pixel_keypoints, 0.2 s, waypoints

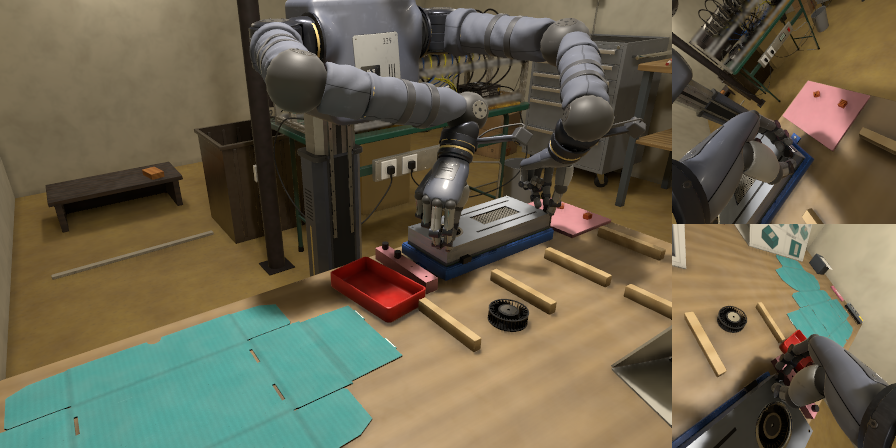R 195 25 852, 4 90 43, -52 39 -76, 20, tips 15 29 125, 23 65 126, 7 65 125, -10 40 66, -22 39 59. L 416 -37 963, 4 90 43, 11 42 -90, 20, tips 15 -29 124, 24 -65 126, 6 -64 125, -10 -40 66, -22 -39 59. Base. Camera 468, -4 -90 -43

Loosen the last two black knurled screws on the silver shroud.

R614423500613515495607525505t500506500i500494500m500495500r500500500l500500500 L717383500712474505704466495t500495500i500507500m500505500r500500500l500500500
